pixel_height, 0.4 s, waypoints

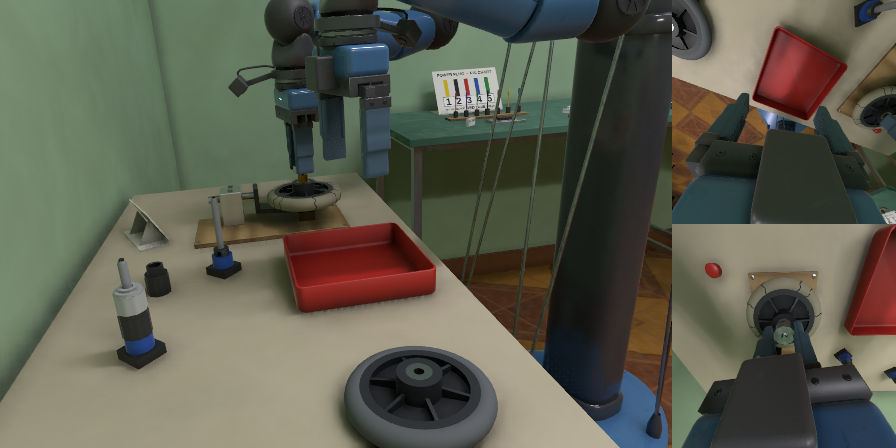R -68 193 810, 0 100 0, 35 0 -94, 28. L 13 132 571, 0 100 0, -42 0 91, 94. Base. Camera 298, -2 35 94, 100 6 0

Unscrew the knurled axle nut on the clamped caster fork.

R300160109500494500472 L353155167500500500500 B500500500
